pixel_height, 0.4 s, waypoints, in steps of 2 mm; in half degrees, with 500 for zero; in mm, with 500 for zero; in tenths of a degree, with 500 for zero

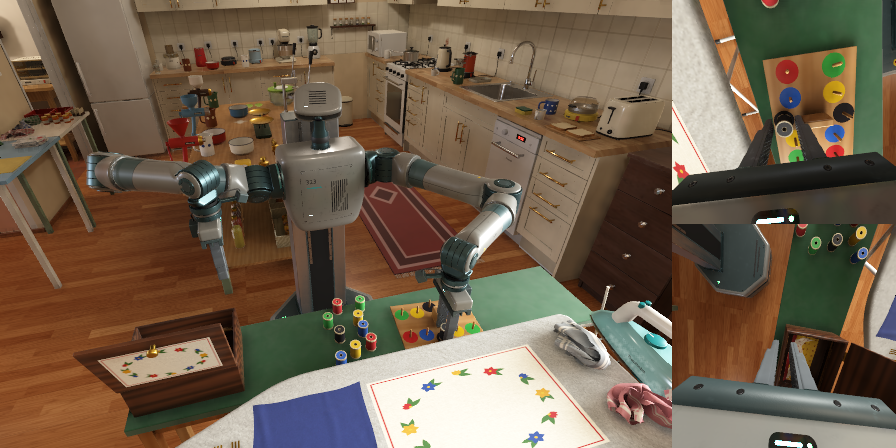R -307 597 725, 1 100 0, 29 0 -96, 20. L 276 793 690, 0 100 0, -15 0 99, 40. Base. Camera 1633, -2 54 84, 100 3 0

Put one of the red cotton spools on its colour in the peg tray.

R222270518 L444324429500500500500 B500500500
